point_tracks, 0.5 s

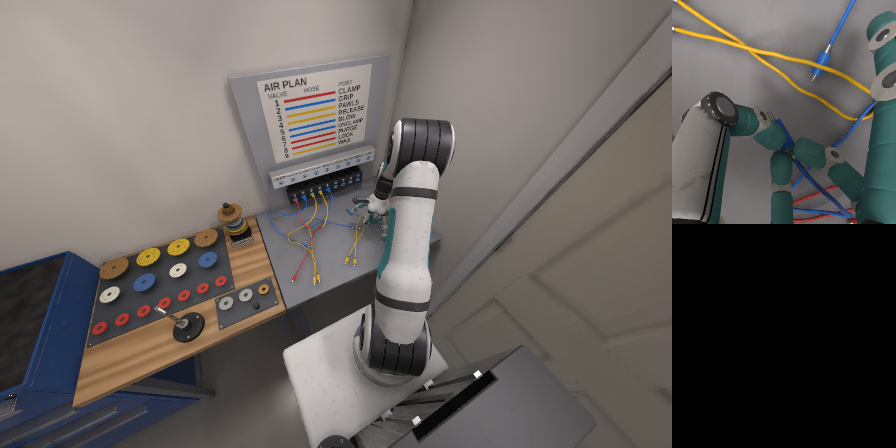R 153 -6 976, -15 71 69, 71 -41 57, 12, tips 0 -12 130, 93 -31 143, 11 11 132, -10 10 132, -93 -30 143. Base. Camera 820, 0 -64 -77
0: (378.0, 200.3, 0.893)
1: (367.9, 223.2, 0.967)
2: (372.5, 220.2, 0.985)
3: (0.000, -0.012, 0.130)
4: (0.093, -0.031, 0.143)
5: (0.011, 0.011, 0.132)
6: (-0.010, 0.010, 0.132)
7: (-0.093, -0.030, 0.143)
base: (0.000, 0.000, 0.000)

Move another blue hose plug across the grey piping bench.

0: (380.5, 211.6, 0.888)
1: (376.7, 237.9, 0.942)
2: (376.9, 233.9, 0.966)
4: (0.094, -0.031, 0.143)
5: (0.008, 0.010, 0.130)
6: (-0.007, 0.009, 0.131)
7: (-0.094, -0.030, 0.143)
